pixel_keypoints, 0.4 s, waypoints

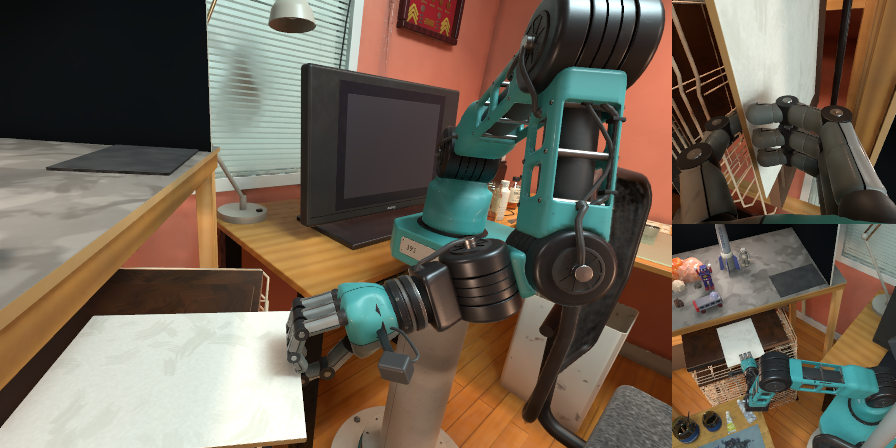R -59 130 352, -95 31 -5, -27 -88 -38, 6, tips 0 -35 121, 19 -15 99, 0 -15 98, -19 -15 98. Camera 405, 9 -94 -34

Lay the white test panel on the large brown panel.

R558591474473694517457668514t500500500i500500501m500500500r500500501
